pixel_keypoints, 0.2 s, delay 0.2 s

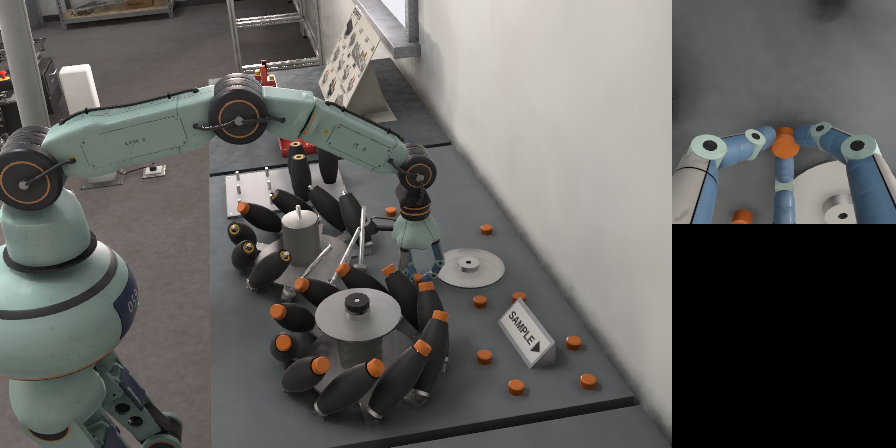R 167 108 1515, 7 86 51, 64 -43 63, 20, tips 0 -17 146, 16 9 145, -16 9 146. Base. Camera 895, -7 -86 -51

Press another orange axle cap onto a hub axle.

R554449501560529502565521496t500513494i484491492m516490491
